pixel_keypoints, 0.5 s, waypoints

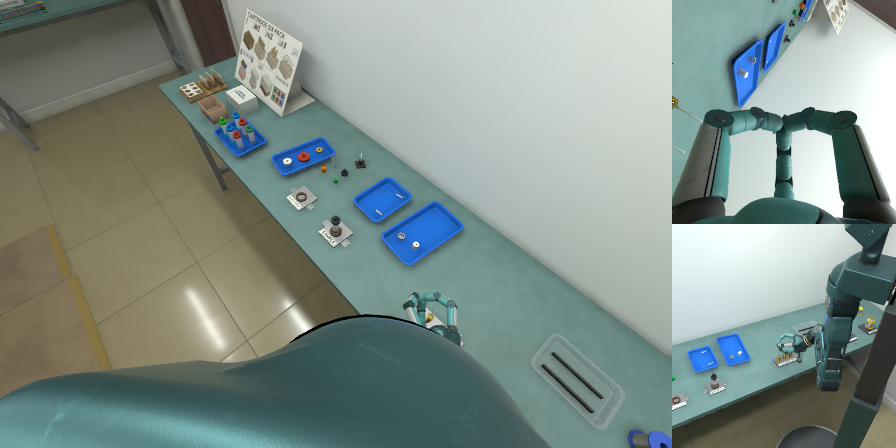R 199 163 659, -1 -70 72, 2 -72 -70, 2, tips 0 -11 137, 7 4 137, -8 5 137. Base. Camera 817, 0 -55 -84

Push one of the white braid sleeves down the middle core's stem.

R594698511587615487591611492t500505498i495497496m504498496 B500500500
